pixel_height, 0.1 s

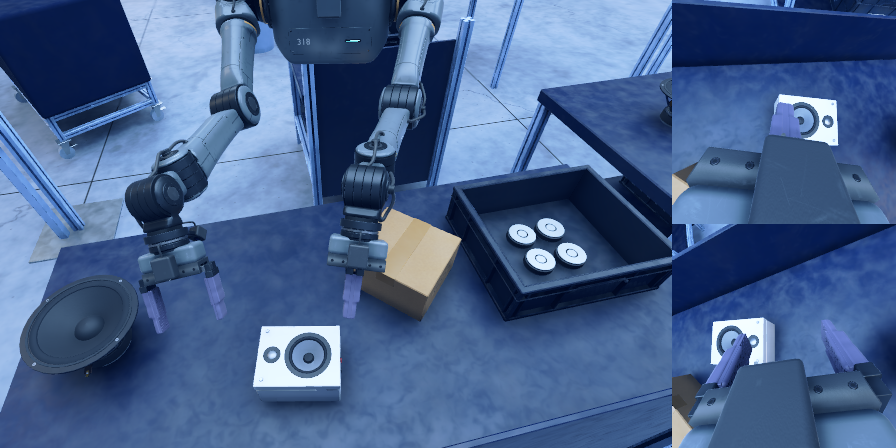R -260 572 319, 22 74 -63, -98 17 -14, 94. L 10 564 325, -15 71 -69, -99 -10 10, 0. Base. Camera 788, -2 73 68, 100 2 0

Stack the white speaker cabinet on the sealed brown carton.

R194322195 L348315203 B500500500
